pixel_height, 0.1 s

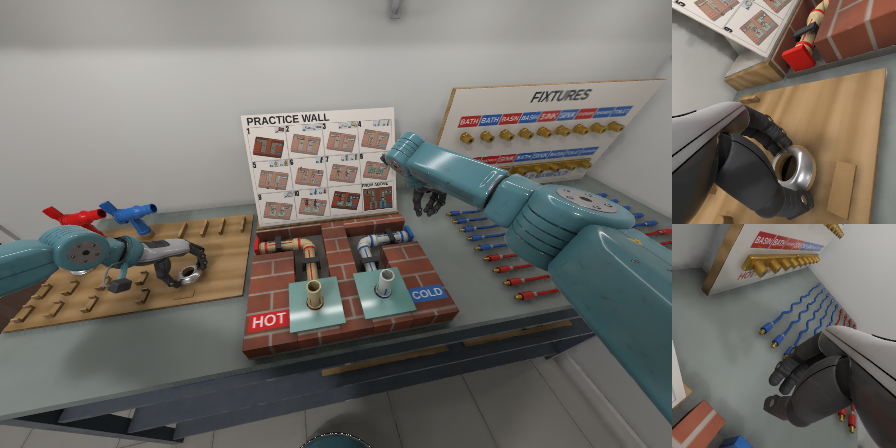R 251 410 491, 3 100 -1, 96 -2 28, 11, tips 16 34 124, 24 60 125, 7 60 125. L -377 483 333, 0 100 0, -50 0 -87, 52, tips 15 -13 124, 24 -80 125, 6 -80 125. Base. Head 0 43. Camera 507, 0 68 73, 100 0 0

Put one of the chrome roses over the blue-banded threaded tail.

R423210098500500500501t500500500i500500500m500499500 L191269040500499500484t500495500i500502501m500503500
